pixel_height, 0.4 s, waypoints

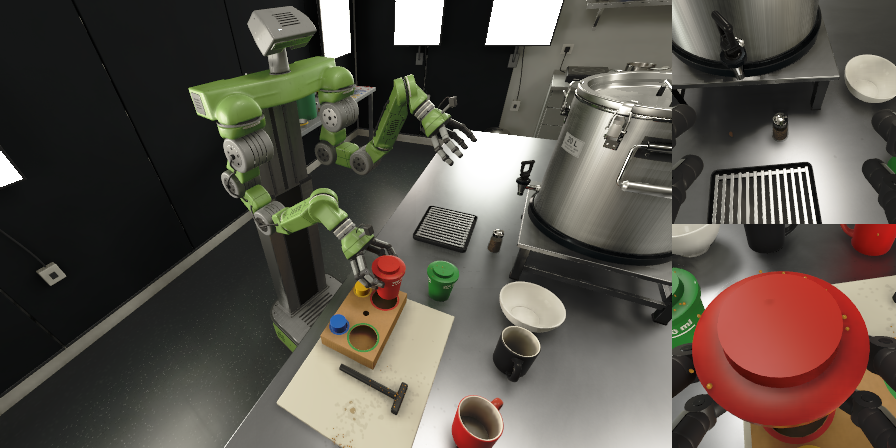R 84 614 567, 62 62 -49, -63 1 -78, 70, tips 18 -44 147, 18 41 146, -18 35 146, -18 -37 146. L 353 412 876, 63 61 -48, -60 -1 -80, 110, tips 18 63 147, 18 -63 147, -18 -63 147, -18 63 147. Base. Camera 751, -5 60 79, 100 8 0

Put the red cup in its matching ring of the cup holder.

R380278127500501501485t500510499i500480497m500486498r500516498 L461149338500500500501t500500500i500500500m500500500r500500500 B500501500
